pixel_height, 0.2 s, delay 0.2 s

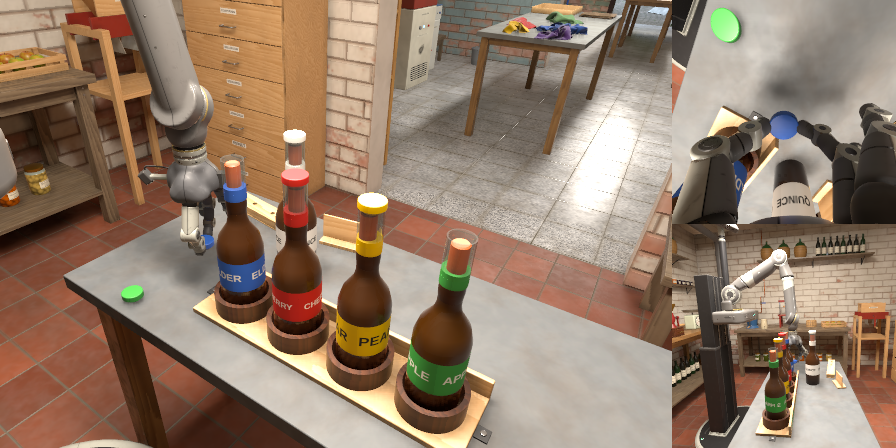R -256 530 807, 1 100 2, 6 -2 100, 32, tips 0 -29 175, 30 105 172, 0 26 177, -30 106 171. Camera 612, 2 52 85, 100 -3 0

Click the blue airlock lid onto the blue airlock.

R198205174499500501485t500532486i500492504m500454476r500493504
